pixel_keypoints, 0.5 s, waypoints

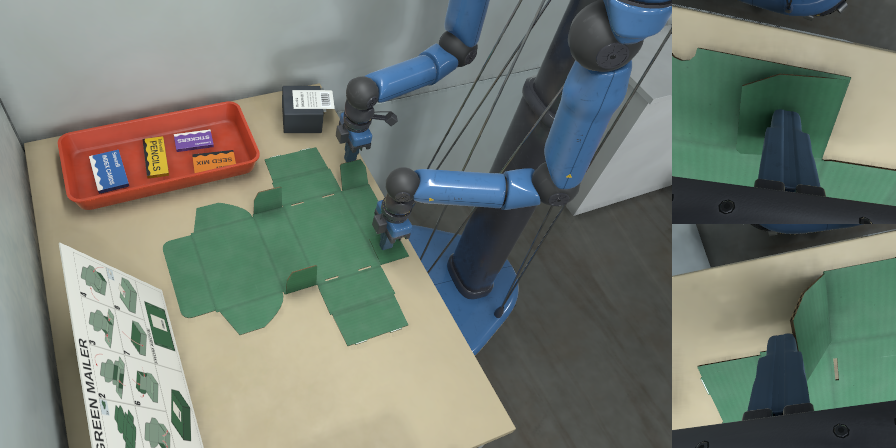R 38 -176 1557, -10 56 82, 37 79 -49, 0. L 125 48 1472, -9 60 80, 38 76 -53, 0. Base. Camera 1996, 8 -59 -80

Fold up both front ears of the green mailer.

R536383494528426494533437491 L565481508559530508555521507 B500500500
